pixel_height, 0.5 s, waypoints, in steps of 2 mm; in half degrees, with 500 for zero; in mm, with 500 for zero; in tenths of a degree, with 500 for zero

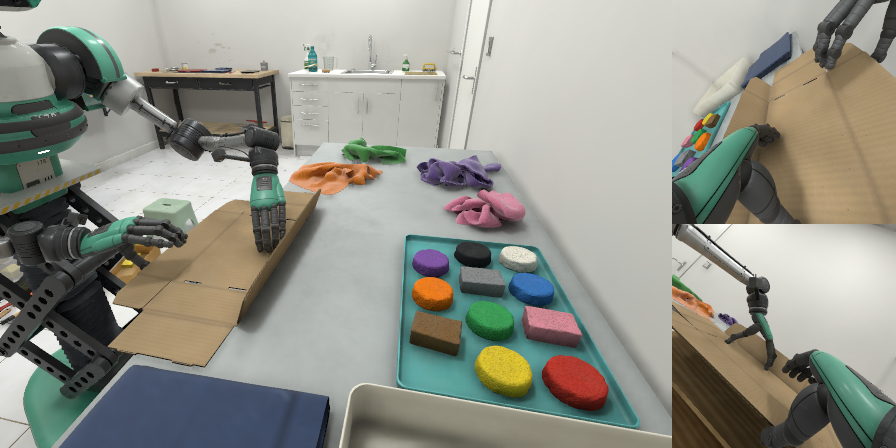R -343 380 588, 71 69 14, 67 -73 13, 82, tips 15 -3 124, 21 94 126, 4 94 125, -12 95 121, -27 94 107. L -169 400 698, 1 100 -2, -16 2 99, 96, tips 15 23 116, 21 -117 117, 4 -118 119, -12 -118 115, -28 -115 95. Base. Camera 1228, 0 47 88, 100 0 0

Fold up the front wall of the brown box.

R176232451499515511487t499504501i500500500m500500500r500500500l500502500 L263237408503500502500t501499501i500500500m501503502r500499499l500500500
